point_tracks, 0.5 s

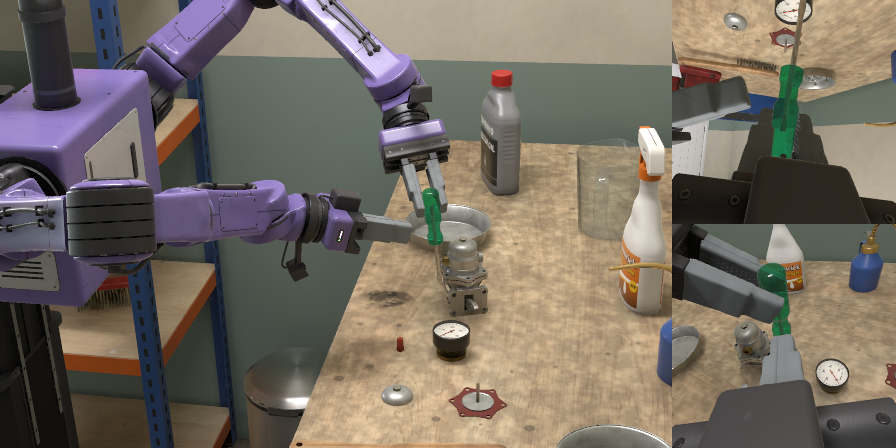R 92 11 1592, 93 13 35, 28 40 -87, 0. L 135 -28 1596, 22 87 -43, 98 -20 8, 22. Camera 878, -4 -90 -43
0: (321.4, 219.5, 1.549)
1: (397.6, 228.0, 1.600)
2: (402.2, 233.8, 1.583)
10: (408.7, 132.3, 1.648)
11: (443.8, 200.0, 1.598)
12: (415.1, 206.0, 1.594)

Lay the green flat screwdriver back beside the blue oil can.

0: (286.3, 258.6, 1.473)
1: (367.5, 266.2, 1.524)
2: (372.0, 272.7, 1.506)
10: (438.5, 151.3, 1.604)
11: (461.1, 231.3, 1.581)
12: (448.9, 234.5, 1.592)
